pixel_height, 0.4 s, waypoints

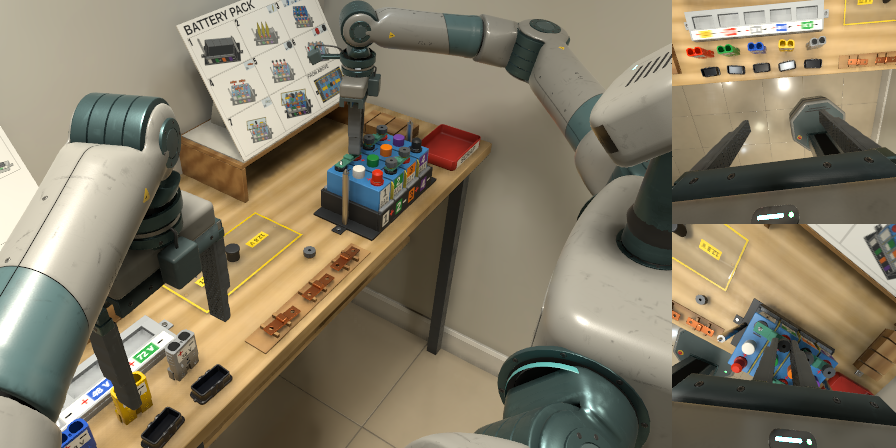R 44 669 1123, 0 100 0, 21 0 98, 22. L -169 511 431, 0 100 0, 53 0 85, 128. Base. Camera 803, 0 62 79, 100 0 0

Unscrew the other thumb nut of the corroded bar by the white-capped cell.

R355144133500527500515 L176348292 B500500500
